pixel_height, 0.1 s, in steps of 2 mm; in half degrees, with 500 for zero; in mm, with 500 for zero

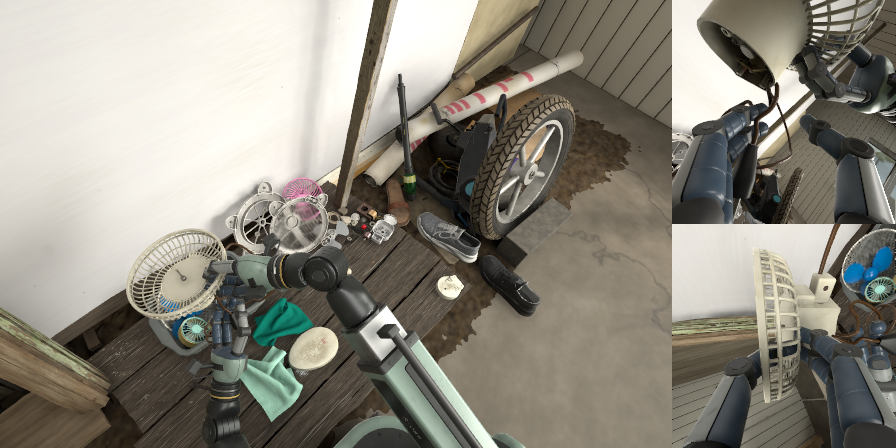R -182 726 362, -88 46 13, 46 89 -5, 0, tips 0 6 138, 12 20 150, -12 18 150. L -145 823 347, 5 -51 86, 61 -67 -42, 34, tips 0 26 146, 12 -26 147, -12 -25 146. Camera 1340, 7 82 56, 100 -8 0

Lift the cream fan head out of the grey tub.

R208276307500500501500t500522482i500464482m500465483 L232310256500500500499t500500500i500500500m500500500
